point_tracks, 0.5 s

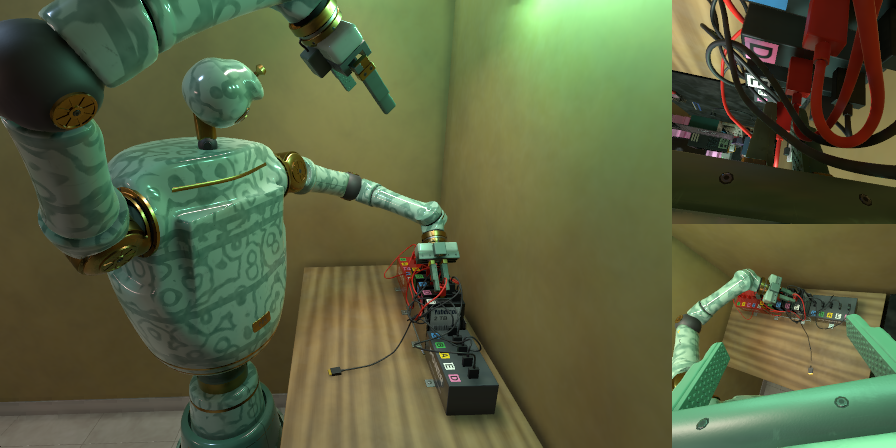R 47 -209 597, 54 47 69, 45 54 -72, 110. L 285 170 1016, 4 91 -40, 100 -4 1, 15. Base. Camera 700, -2 -94 -34
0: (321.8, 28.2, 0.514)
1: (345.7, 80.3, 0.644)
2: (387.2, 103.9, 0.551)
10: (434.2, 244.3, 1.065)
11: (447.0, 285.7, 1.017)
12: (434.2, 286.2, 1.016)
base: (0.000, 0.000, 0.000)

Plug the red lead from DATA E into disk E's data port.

0: (321.8, 28.2, 0.514)
1: (345.6, 80.3, 0.644)
2: (387.2, 103.9, 0.551)
10: (434.4, 249.8, 1.070)
11: (444.2, 291.4, 1.021)
12: (436.8, 291.6, 1.021)
